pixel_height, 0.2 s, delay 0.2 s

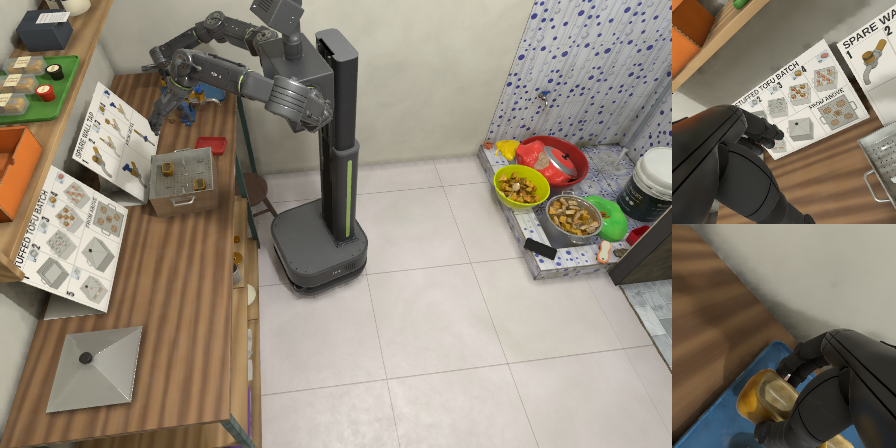R -790 1204 1754, -4 100 2, -31 -4 95, 36, tips 13 14 104, 20 62 105, 5 62 105, -8 34 51, -18 33 47. L -476 829 994, 0 100 0, 91 0 42, 81, tips 13 10 103, 18 -89 104, 3 -90 105, -11 -90 102, -24 -88 86. Base. Camera 1266, 0 80 60, 100 0 0

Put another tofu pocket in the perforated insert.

R152085102504465512485t500505499i500498500m500497499r500500500l500500499 L172123436 B500500500
